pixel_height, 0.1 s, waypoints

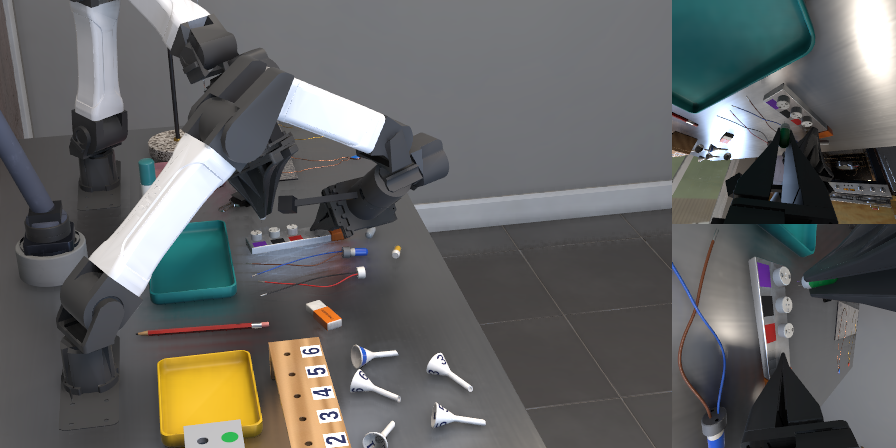R -48 759 1524, -39 65 65, -32 -76 57, 0. L -126 718 1506, 43 86 -27, 55 -1 84, 10. Camera 779, -1 44 90, 100 2 0

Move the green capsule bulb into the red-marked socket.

R315226021499501501500 L283207058499500499495
